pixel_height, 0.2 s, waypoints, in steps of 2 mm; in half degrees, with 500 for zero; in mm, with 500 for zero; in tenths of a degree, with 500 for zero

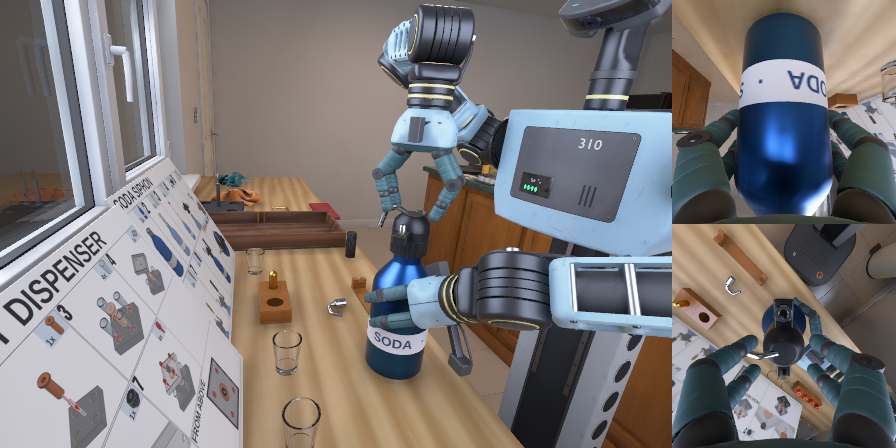R 124 119 484, 0 100 0, 87 0 -49, 52, tips 18 -34 131, 19 34 131, -19 35 131, -19 -35 130. L 125 283 478, -30 57 77, -94 -1 -35, 84, tips 19 49 132, 19 -51 132, -19 -51 132, -19 51 132. Base. Camera 1253, 2 31 95, 100 -7 0

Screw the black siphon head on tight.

R415195574500479500501t500500500i500501500m500500500r500500500 L401307483500500499485t500452491i499565478m499571476r499434478 B500500500
